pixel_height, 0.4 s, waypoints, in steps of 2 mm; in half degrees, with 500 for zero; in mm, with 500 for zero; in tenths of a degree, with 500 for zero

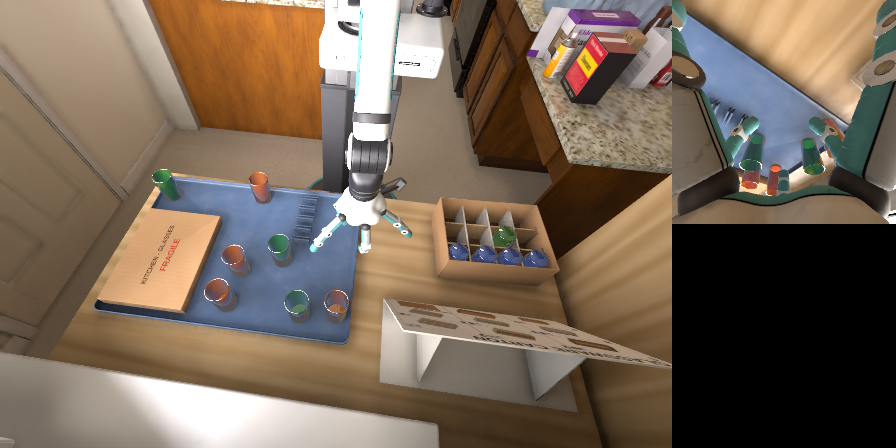R 65 620 400, 1 100 0, -44 0 -90, 158, tips 0 -118 127, 111 -36 129, 25 35 147, -69 95 129, -41 -13 147. Base. Camera 1552, 1 83 56, 100 -2 0

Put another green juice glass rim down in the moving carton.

R312233466501559501500t500500500i500500500m500500500r500500499l499500500 B500500500
